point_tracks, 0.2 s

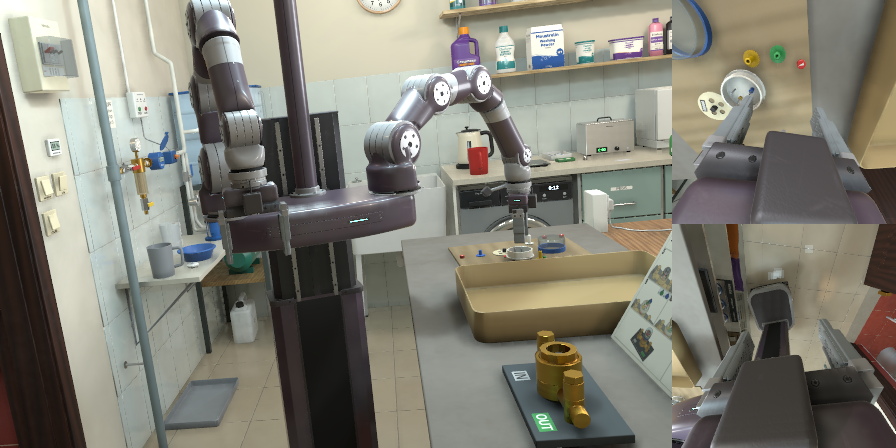R -142 51 1150, 11 97 20, -97 15 -19, 94. L 522 31 1767, 11 98 19, -37 21 -90, 84. Base. Camera 1394, -11 -97 -20
0: (248.2, 186.4, 1.126)
1: (287.9, 246.2, 1.161)
2: (226.0, 255.9, 1.139)
10: (517.8, 192.0, 1.745)
11: (518.4, 238.4, 1.720)
12: (522.1, 229.9, 1.814)
base: (0.000, 0.000, 0.000)

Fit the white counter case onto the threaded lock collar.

0: (248.4, 186.4, 1.127)
1: (287.9, 246.2, 1.161)
2: (226.0, 255.8, 1.140)
10: (513.2, 192.6, 1.806)
11: (516.2, 237.4, 1.781)
12: (515.2, 229.0, 1.879)
